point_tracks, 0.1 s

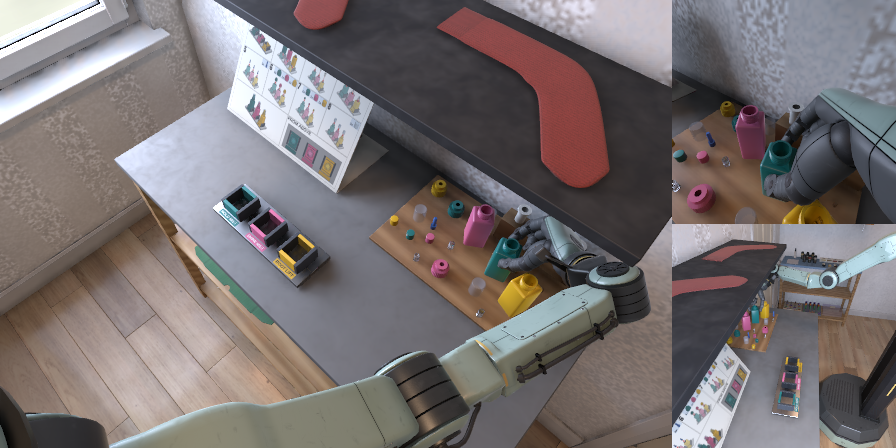R 343 51 906, -44 25 86, 49 -74 46, 26, tips 20 25 149, 20 87 150, 8 52 90, -13 49 80. Base. Camera 888, -1 -55 -83
0: (563.4, 235.2, 0.802)
1: (506.7, 258.5, 0.895)
2: (514.0, 240.3, 0.916)
3: (0.020, 0.025, 0.149)
4: (0.020, 0.087, 0.150)
5: (0.008, 0.052, 0.090)
6: (-0.013, 0.049, 0.080)
base: (0.000, 0.000, 0.000)

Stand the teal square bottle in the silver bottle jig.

0: (563.4, 235.2, 0.802)
1: (508.1, 255.1, 0.899)
2: (512.8, 243.5, 0.912)
3: (0.020, 0.029, 0.148)
4: (0.020, 0.081, 0.149)
5: (0.008, 0.052, 0.088)
6: (-0.013, 0.049, 0.078)
